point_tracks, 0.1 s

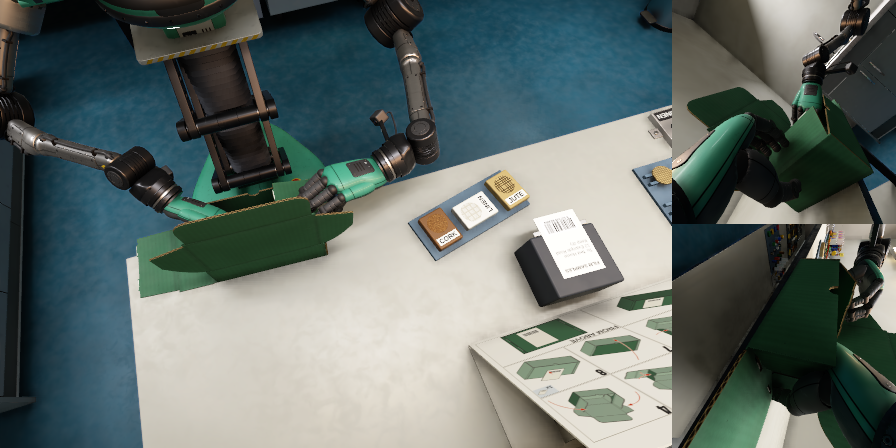R -220 69 736, 15 96 25, 98 -17 4, 0, tips 15 38 124, 20 51 125, 4 50 124, -13 48 122, -27 49 109. L -35 -23 707, -50 68 54, 76 5 64, 47, tips 14 -16 124, 21 -77 125, 4 -78 125, -13 -79 122, -27 -80 109. Base. Camera 1565, -2 -40 -92
0: (203.3, 197.6, 0.705)
1: (213.1, 260.3, 0.735)
2: (223.7, 258.5, 0.736)
3: (0.015, 0.038, 0.124)
4: (0.020, 0.051, 0.125)
5: (0.004, 0.050, 0.124)
6: (-0.013, 0.048, 0.122)
7: (-0.027, 0.049, 0.109)
10: (349.9, 159.6, 0.642)
11: (329.7, 211.4, 0.729)
12: (300.4, 208.8, 0.686)
13: (0.014, -0.016, 0.124)
14: (0.021, -0.077, 0.125)
15: (0.004, -0.078, 0.125)
16: (-0.013, -0.079, 0.122)
17: (-0.027, -0.080, 0.109)
base: (0.000, 0.000, 0.000)

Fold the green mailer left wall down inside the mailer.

0: (205.2, 202.0, 0.714)
1: (214.3, 263.6, 0.745)
2: (224.8, 261.8, 0.746)
3: (0.017, 0.058, 0.116)
4: (0.020, 0.040, 0.120)
5: (0.004, 0.047, 0.123)
6: (-0.012, 0.045, 0.120)
7: (-0.028, 0.048, 0.109)
10: (334.2, 162.5, 0.637)
11: (325.2, 214.7, 0.728)
12: (293.8, 214.5, 0.694)
13: (0.015, -0.018, 0.124)
14: (0.021, -0.076, 0.125)
15: (0.004, -0.076, 0.125)
16: (-0.013, -0.076, 0.122)
17: (-0.027, -0.077, 0.109)
